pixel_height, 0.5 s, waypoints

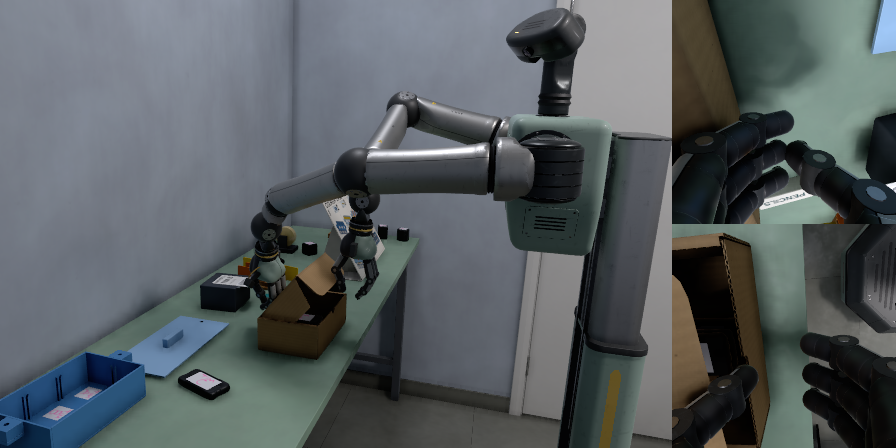R 58 473 1292, -8 100 3, 95 8 -30, 31, tips 0 -28 146, 23 20 146, 0 21 146, -23 20 147. L -169 533 1350, -4 94 34, -88 -19 44, 0, tips 0 10 144, 23 -3 146, 0 -5 147, -23 -2 146. Base. Camera 616, 1 23 97, 100 -3 0

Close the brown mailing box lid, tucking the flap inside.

R336301099506500520499t500501499i500499500m500500500r500500500 L266299082500500500500t500497499i500500500m500501499r500500500 B500500500
